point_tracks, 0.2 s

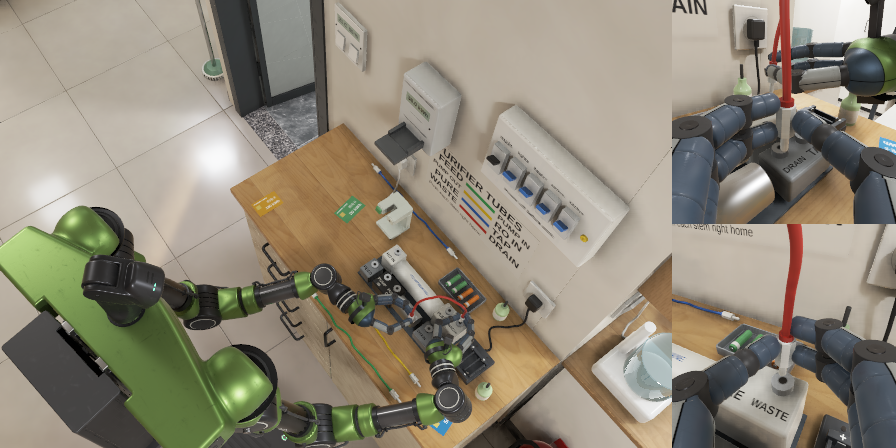R 321 244 1606, 49 -66 56, 87 34 -36, 6, tips 0 -11 143, 12 12 147, -12 12 147. L 185 237 1618, 99 12 -9, -15 88 -46, 8, tips 0 14 145, 12 -11 146, -12 -11 146. Base. Camera 2511, -1 -49 -87
0: (441.6, 354.9, 1.539)
1: (455.3, 316.3, 1.611)
2: (464.8, 320.2, 1.602)
3: (0.000, -0.011, 0.143)
4: (0.012, 0.012, 0.147)
5: (-0.012, 0.012, 0.147)
10: (360.4, 308.4, 1.629)
11: (405.9, 319.8, 1.612)
12: (407.0, 309.5, 1.625)
13: (0.000, 0.014, 0.145)
14: (0.012, -0.011, 0.146)
15: (-0.012, -0.011, 0.146)
base: (0.000, 0.000, 0.000)

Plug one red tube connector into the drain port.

0: (441.6, 355.4, 1.541)
1: (456.3, 317.1, 1.612)
2: (463.7, 320.1, 1.605)
3: (0.000, 0.007, 0.134)
4: (0.012, -0.008, 0.137)
5: (-0.012, -0.008, 0.137)
10: (360.4, 308.4, 1.629)
11: (406.1, 318.3, 1.614)
12: (406.9, 311.0, 1.623)
13: (0.000, -0.002, 0.138)
14: (0.012, 0.003, 0.140)
15: (-0.012, 0.003, 0.139)
